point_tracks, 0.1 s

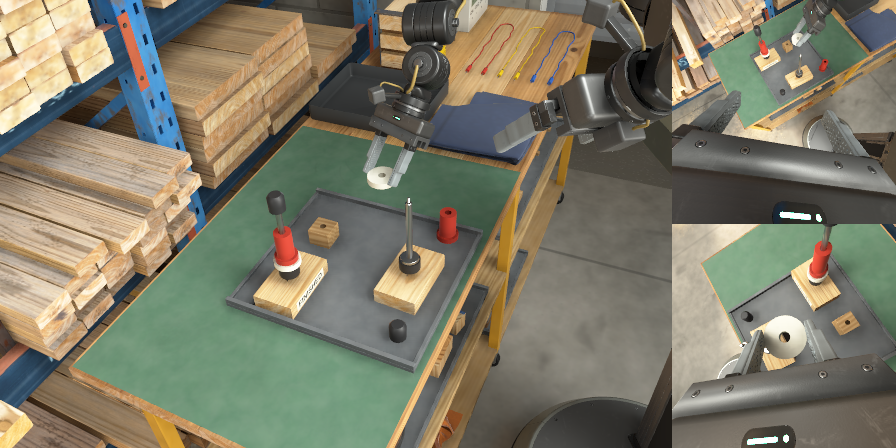R 86 -95 1198, -37 90 23, -68 -44 58, 54. L 240 -99 724, -35 22 91, 91 -13 38, 110. Camera 982, -9 -75 -66
0: (406.0, 112.6, 1.170)
1: (395.0, 180.3, 1.176)
2: (366.6, 165.0, 1.219)
10: (627.8, 92.4, 0.615)
11: (590.1, 131.3, 0.749)
12: (500.0, 140.0, 0.699)

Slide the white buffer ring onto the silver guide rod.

0: (420.6, 113.4, 1.137)
1: (412.3, 182.7, 1.144)
2: (383.3, 170.6, 1.178)
10: (627.8, 92.7, 0.615)
11: (589.9, 131.5, 0.749)
12: (499.9, 140.4, 0.699)
